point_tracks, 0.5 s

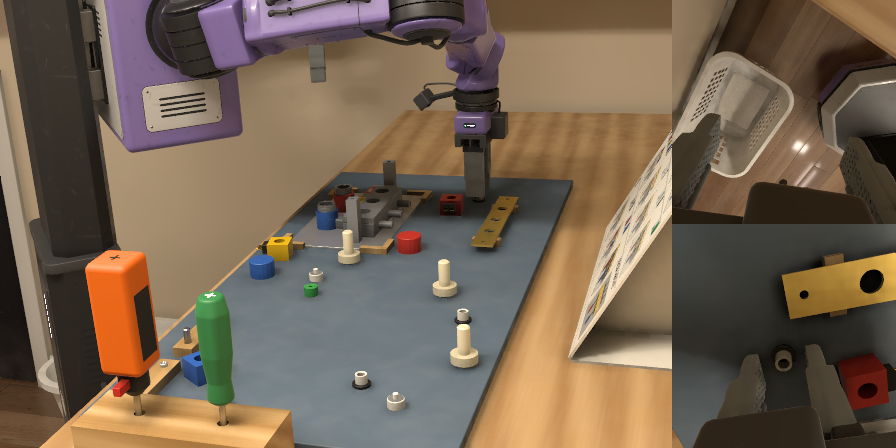R 221 -61 1673, 7 94 33, -33 34 -88, 34. L -35 -301 2105, 7 94 34, 2 34 -94, 94. Base. Camera 558, -7 -94 -34
0: (475.4, 108.5, 1.633)
1: (480.8, 178.5, 1.696)
2: (473.5, 189.0, 1.649)
10: (312.7, 7.9, 2.065)
11: (317.3, 75.5, 2.051)
12: (317.2, 63.8, 2.159)
base: (0.000, 0.000, 0.000)

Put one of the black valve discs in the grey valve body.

0: (476.7, 114.5, 1.635)
1: (479.7, 187.5, 1.684)
2: (477.0, 191.5, 1.667)
10: (312.7, 7.8, 2.065)
11: (317.3, 75.5, 2.051)
12: (317.2, 63.8, 2.159)
base: (0.000, 0.000, 0.001)
